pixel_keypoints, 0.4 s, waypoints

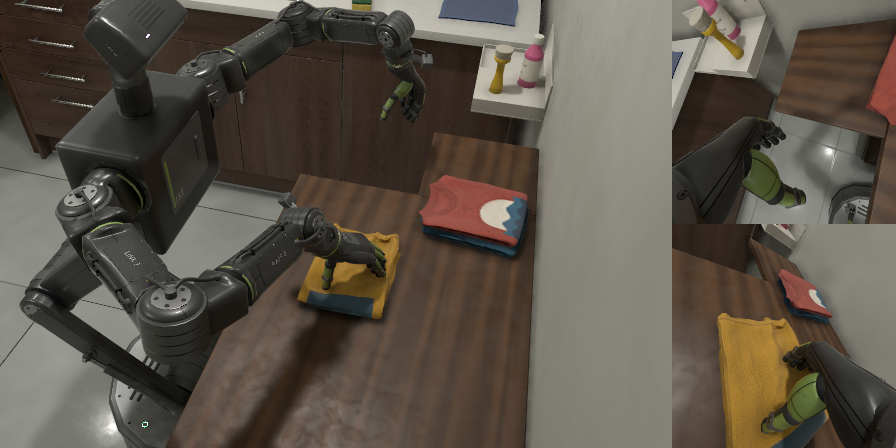R 27 100 1204, 0 72 69, 87 -34 36, 89, tips 15 -6 125, 21 98 126, 4 98 125, -12 99 122, -27 98 106. L 151 -260 1457, -33 81 48, -75 9 -66, 80, tips 15 1 125, 21 -94 126, 4 -94 125, -12 -95 121, -27 -93 108. Base. Camera 933, 1 -72 -70

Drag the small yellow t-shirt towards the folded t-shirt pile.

R512498516490575517530549513t500514502i500494501m500495500r500495500l500497501 L581273510546340499573344508t500500500i500500500m500500500r500500500l499497499 B500500500
